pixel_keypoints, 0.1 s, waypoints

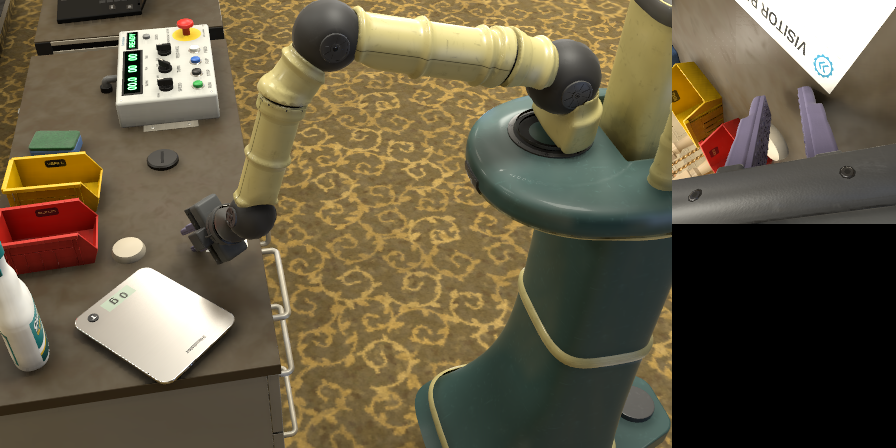R -260 26 1413, -56 17 81, 50 85 17, 25. Camera 975, 0 -75 -66

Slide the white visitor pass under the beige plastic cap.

R401506502364505502379540503
